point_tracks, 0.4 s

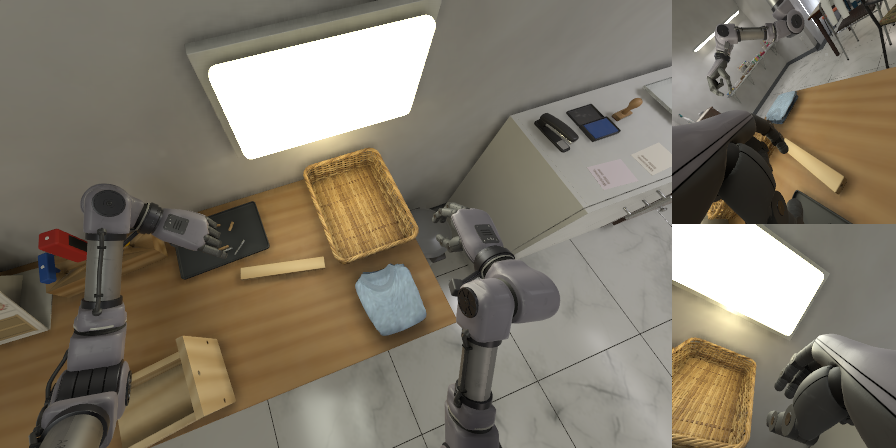R 227 10 636, -19 2 98, -6 -100 1, 23, tips 15 28 124, 22 66 125, 5 66 125, -11 40 66, -27 38 60. L -300 58 701, 16 32 93, -96 -18 23, 37, tips 15 -13 114, 24 -85 122, 5 -43 75, -11 -40 66, -27 -38 60. Base. Head 0 66. Camera 1608, 0 -41 -91
0: (476.3, 227.5, 0.518)
1: (440.2, 237.7, 0.636)
2: (439.0, 217.7, 0.636)
3: (0.015, 0.028, 0.124)
4: (0.022, 0.066, 0.125)
5: (0.005, 0.066, 0.125)
6: (-0.011, 0.040, 0.066)
7: (-0.027, 0.038, 0.060)
10: (176.1, 232.9, 0.589)
11: (199.5, 245.1, 0.707)
12: (219.9, 249.8, 0.694)
13: (0.015, -0.013, 0.114)
14: (0.024, -0.085, 0.122)
15: (0.005, -0.043, 0.075)
16: (-0.011, -0.040, 0.066)
17: (-0.027, -0.038, 0.060)
base: (0.000, 0.000, 0.000)
head: (0.000, 1.150)

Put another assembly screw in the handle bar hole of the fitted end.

0: (476.5, 227.2, 0.518)
1: (440.4, 237.7, 0.636)
2: (439.1, 217.5, 0.636)
3: (0.015, 0.027, 0.124)
6: (-0.011, 0.040, 0.067)
7: (-0.027, 0.038, 0.059)
10: (198.0, 223.8, 0.671)
11: (218.6, 236.6, 0.787)
12: (230.1, 238.7, 0.780)
13: (0.015, -0.028, 0.109)
14: (0.023, -0.068, 0.110)
16: (-0.011, -0.040, 0.067)
17: (-0.027, -0.037, 0.060)
